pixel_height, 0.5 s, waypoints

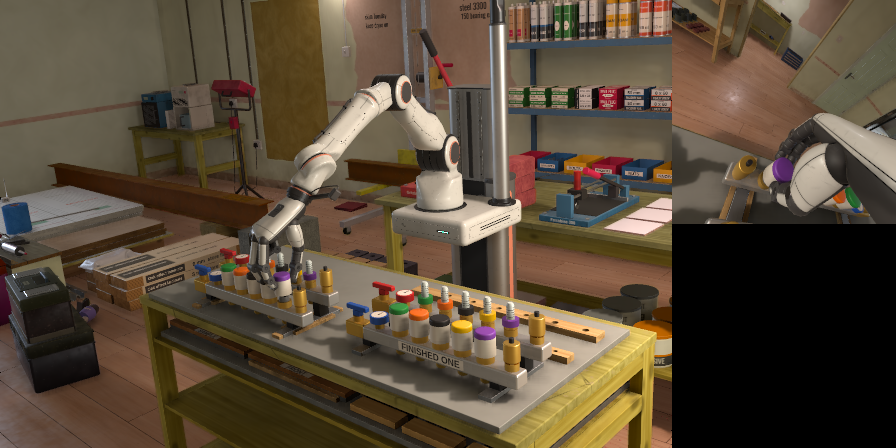R -182 600 1708, 1 100 1, -87 1 -50, 33, tips 21 39 176, 34 94 178, 9 93 178, -15 61 79, -31 60 72. Base. Camera 742, -2 27 96, 100 8 0

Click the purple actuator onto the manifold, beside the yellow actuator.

R281282130500500500485t502521494i498488497m499490496r500500500l501500500 B500500500
